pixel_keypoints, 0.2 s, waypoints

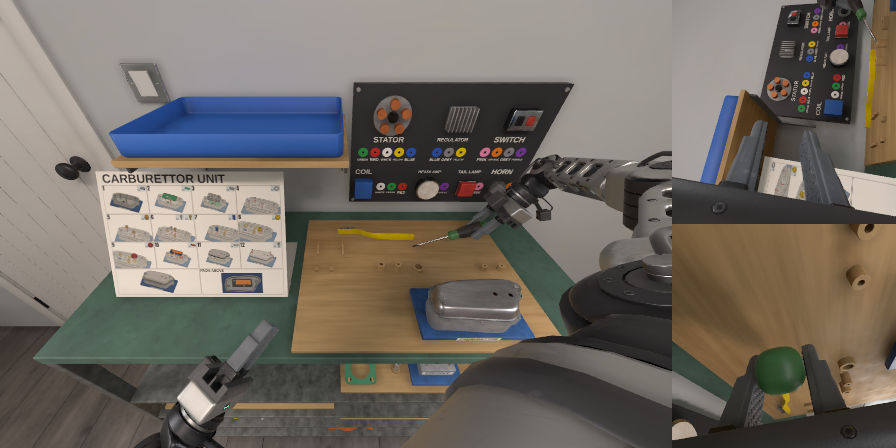R 379 16 665, -52 64 56, -3 64 -77, 32. L -111 172 390, 60 -71 38, 0 47 88, 30. Base. Head -33 40. Camera 523, 0 -77 -64

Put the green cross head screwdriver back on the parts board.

R665477535633517536639533549 L372766501434659501427655501
